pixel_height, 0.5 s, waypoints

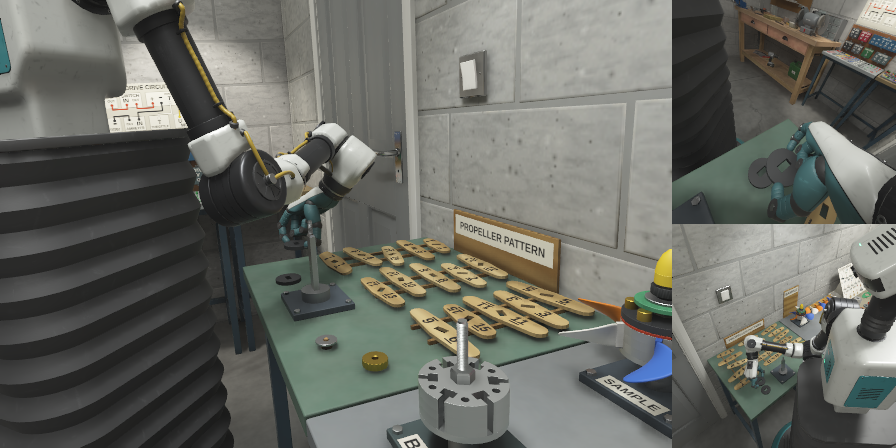R -103 254 909, -25 93 -27, -74 0 67, 32, tips 16 14 109, 16 78 110, 6 45 63, -10 43 56, -22 42 51. Base. Camera 322, -2 22 97, 100 7 0

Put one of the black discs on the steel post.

R295245072500500501485t500506499i501495499m500500500r500500500l500499500 B500500500
